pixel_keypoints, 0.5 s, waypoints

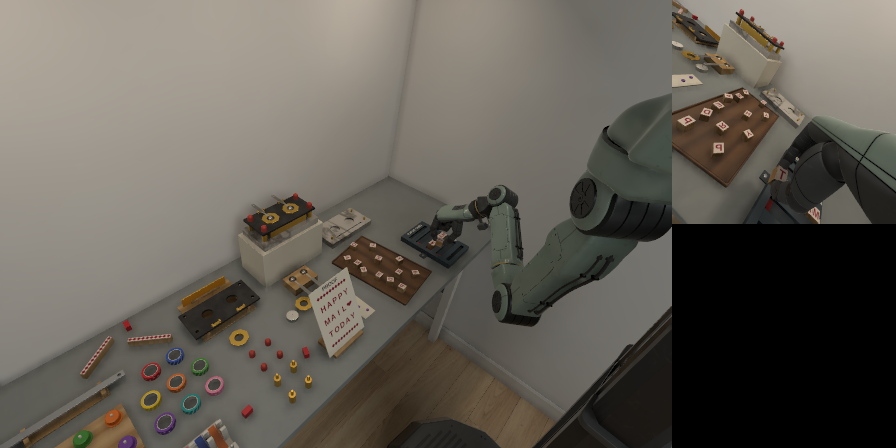R 375 54 1285, -11 76 64, -81 -44 38, 8, tips 20 37 148, 21 75 150, 8 53 76, -13 50 68. Base. Camera 931, 5 -79 -62

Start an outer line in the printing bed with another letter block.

R630472571620510571616506568t501512496i502488496m500500500r500501499
